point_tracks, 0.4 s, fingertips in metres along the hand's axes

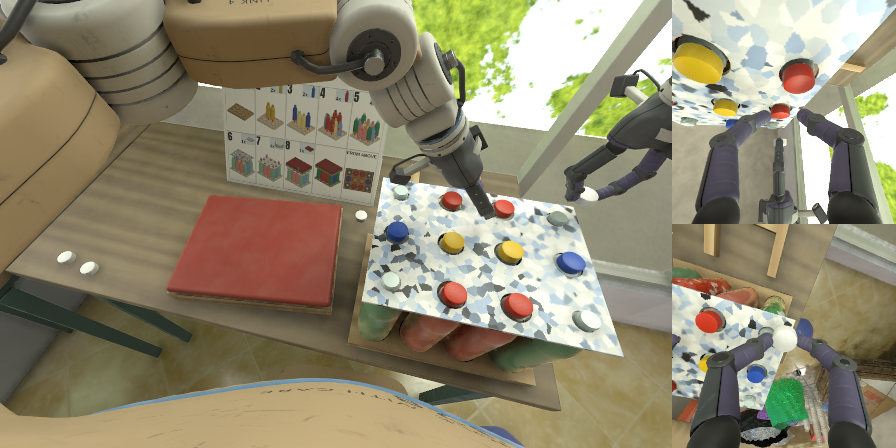R 377 -46 418, 1 57 82, 100 -4 2, 24, tips 0 -20 145, 0 20 146. L 225 -44 433, 64 41 65, -6 -82 57, 30, tips 0 23 146, 0 -23 147. Base. Head 7 55. Camera 1386, 0 -57 -82
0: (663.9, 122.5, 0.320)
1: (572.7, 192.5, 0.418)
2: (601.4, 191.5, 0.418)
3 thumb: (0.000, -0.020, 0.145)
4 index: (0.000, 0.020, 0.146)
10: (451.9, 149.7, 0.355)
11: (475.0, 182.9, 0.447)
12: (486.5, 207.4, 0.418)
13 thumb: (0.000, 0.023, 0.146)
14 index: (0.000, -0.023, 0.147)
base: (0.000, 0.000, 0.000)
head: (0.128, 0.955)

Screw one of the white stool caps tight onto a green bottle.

0: (646.8, 136.0, 0.315)
1: (564.6, 205.4, 0.411)
2: (580.8, 201.2, 0.415)
3 thumb: (0.000, -0.002, 0.138)
4 index: (0.000, -0.006, 0.135)
10: (451.6, 149.6, 0.355)
11: (474.7, 182.7, 0.447)
12: (486.2, 207.3, 0.418)
13 thumb: (0.000, 0.024, 0.146)
